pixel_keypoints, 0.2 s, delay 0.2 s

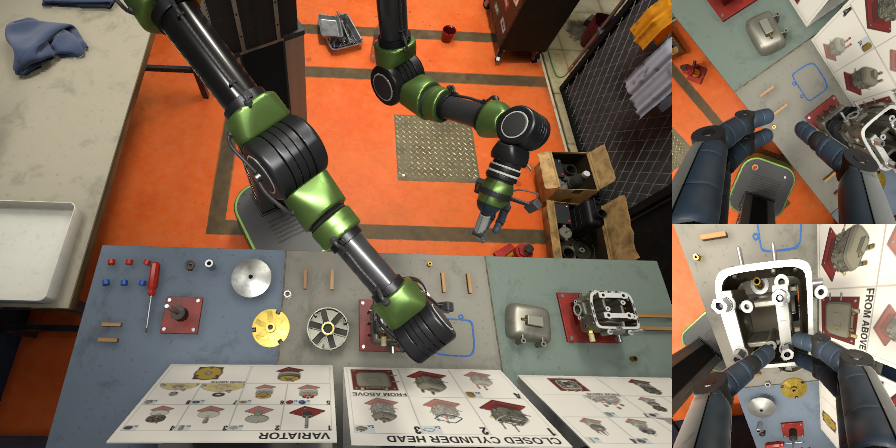R 133 193 831, -3 41 91, -5 91 -41, 18, tips 0 -18 146, 12 17 147, -12 18 147. L 336 16 850, 14 67 73, -67 61 -43, 21, tips 0 20 146, 12 -18 146, -12 -18 146. Base. Camera 1080, 4 -41 -91

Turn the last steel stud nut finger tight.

R571614498559617500560647497t500499500i500502500m500501500 L658450500645518500654501500t500499499m500500501 B500500500
